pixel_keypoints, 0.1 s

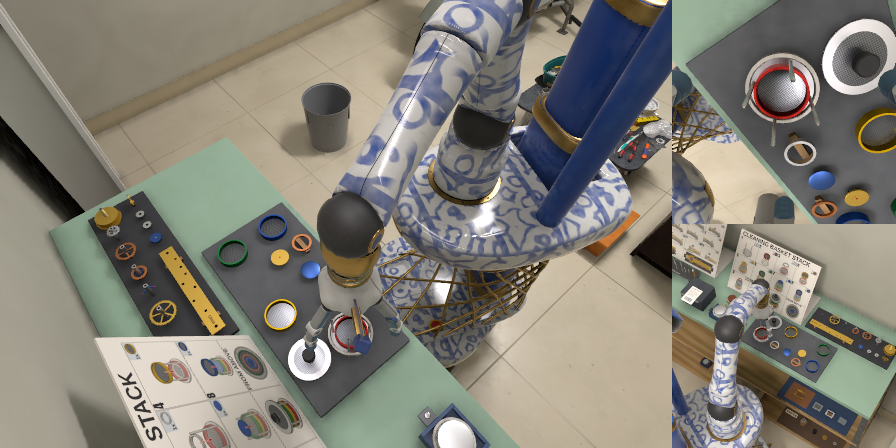R 22 143 671, 2 56 83, -93 -29 22, 137, tips 0 -75 147, 67 38 147, -67 39 147. Camera 737, -3 -56 -83

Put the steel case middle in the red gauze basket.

R509569510550643512470600505t500509500i491495500m509494500
